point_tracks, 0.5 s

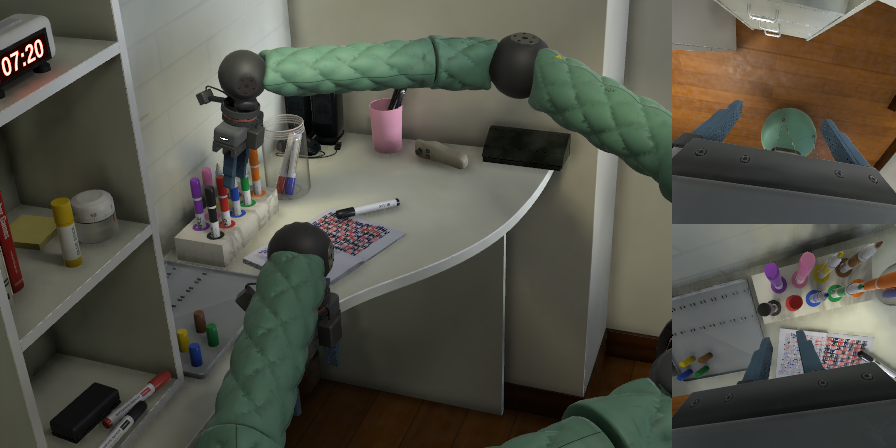R -188 -89 1921, -13 82 55, 39 -47 79, 34. L -32 222 1462, 7 87 48, 45 -46 77, 110. Base. Camera 1768, -7 -87 -49
0: (238.6, 118.6, 1.855)
1: (227.0, 181.8, 1.899)
2: (240.5, 169.1, 1.942)
10: (305.3, 309.4, 1.404)
11: (332.8, 354.3, 1.512)
12: (290.4, 407.4, 1.413)
base: (0.000, 0.000, 0.000)

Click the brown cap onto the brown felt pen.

0: (223.8, 161.3, 1.757)
1: (211.9, 227.0, 1.802)
2: (226.4, 212.8, 1.845)
10: (305.4, 309.7, 1.404)
11: (332.9, 354.6, 1.512)
12: (290.4, 407.7, 1.412)
